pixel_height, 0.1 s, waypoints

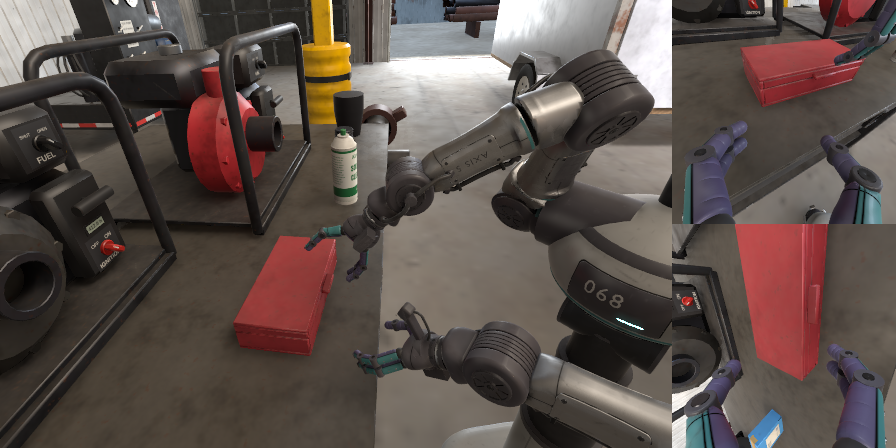R -24 343 428, -64 77 8, 76 64 -10, 70, tips 0 -41 96, 8 40 97, -8 40 97. L 37 401 316, -68 48 55, 63 0 77, 60, tips 0 36 96, 8 -35 97, -8 -35 97. Camera 473, -3 54 84, 100 5 0

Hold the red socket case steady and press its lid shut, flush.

R331257134500499498501t500500500i500500500m500500500 L376341072500500500501t500500500i500499500m500500500
